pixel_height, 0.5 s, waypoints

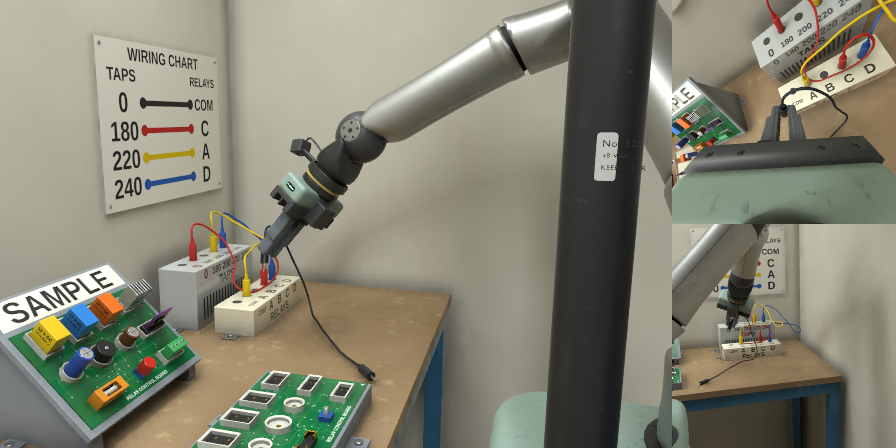R -104 201 912, -63 77 9, 53 35 77, 11. Base. Camera 343, 0 18 98, 100 0 0

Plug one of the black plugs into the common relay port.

R242260114547463505489 B500500500
